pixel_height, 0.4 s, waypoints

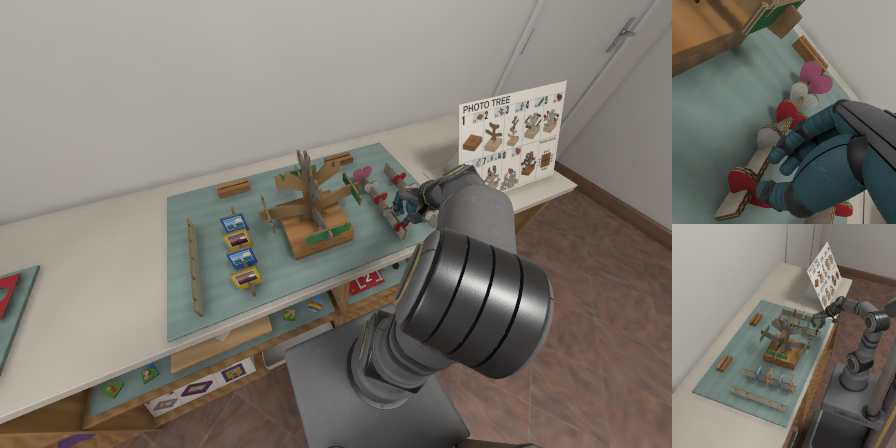R 176 490 427, 0 100 0, -40 0 92, 16, tips 12 25 104, 18 54 105, 3 54 105. Base. Head -23 51. Camera 577, 0 78 63, 100 0 0

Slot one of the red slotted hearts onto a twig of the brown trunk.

R400221061500500500501t500500500i500499500m501499500 B500500500 E501500
